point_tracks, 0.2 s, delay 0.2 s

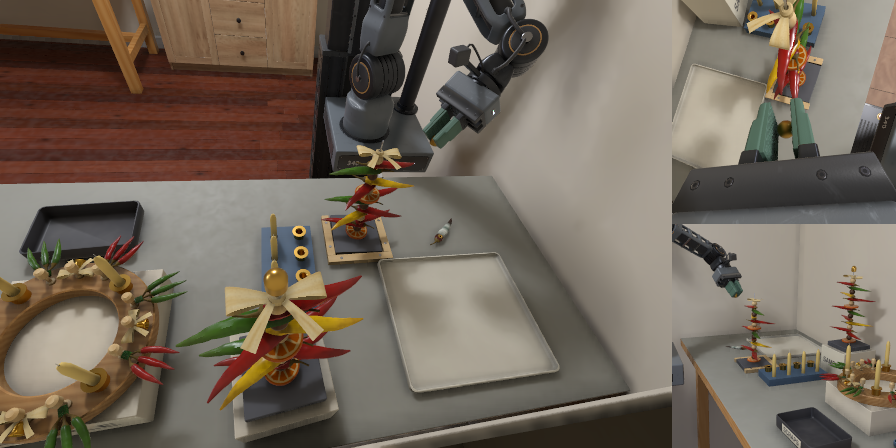R 188 -166 572, -67 70 26, -55 -70 46, 17. Base. Camera 1392, 13 -61 -78
0: (486.2, 81.7, 0.541)
1: (442.2, 139.7, 0.563)
2: (428.4, 128.7, 0.580)
base: (0.000, 0.000, 0.000)

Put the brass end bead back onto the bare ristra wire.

0: (475.9, 67.1, 0.471)
1: (426.1, 133.4, 0.494)
2: (414.1, 124.2, 0.506)
